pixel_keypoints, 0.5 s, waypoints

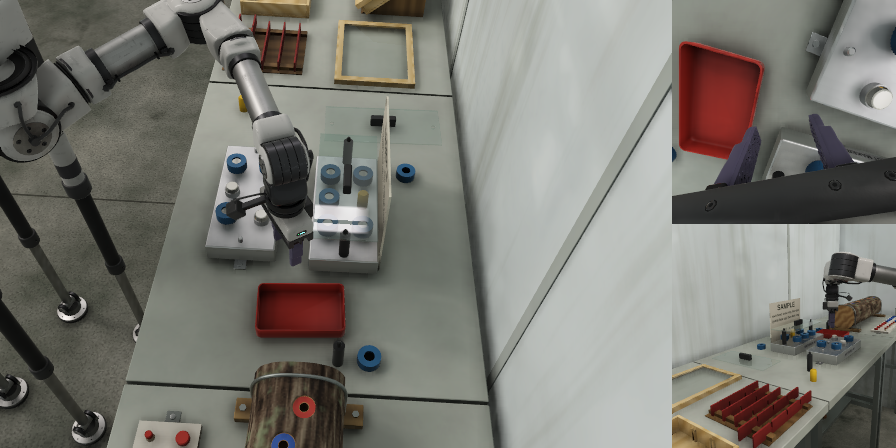R -89 41 1084, -4 61 79, -50 -70 51, 54. Base. Camera 968, 4 -62 -78

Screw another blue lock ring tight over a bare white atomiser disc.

R507526453524589475482586439 B500500500
